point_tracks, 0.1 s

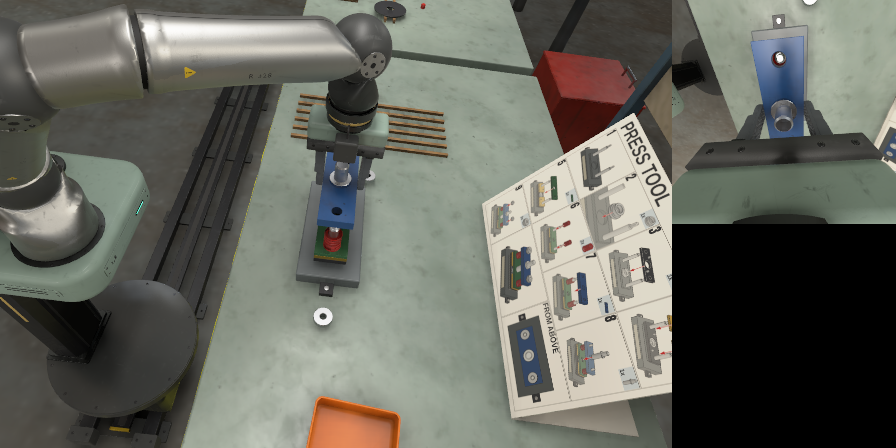R 8 -74 683, -9 61 79, 99 13 2, 56. Base. Camera 649, 9 -61 -79
0: (348.6, 117.4, 0.588)
1: (316.3, 174.2, 0.682)
2: (363.0, 180.3, 0.683)
base: (0.000, 0.000, 0.000)

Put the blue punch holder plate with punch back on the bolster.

0: (345.9, 129.4, 0.604)
1: (317.8, 183.6, 0.698)
2: (357.3, 188.7, 0.700)
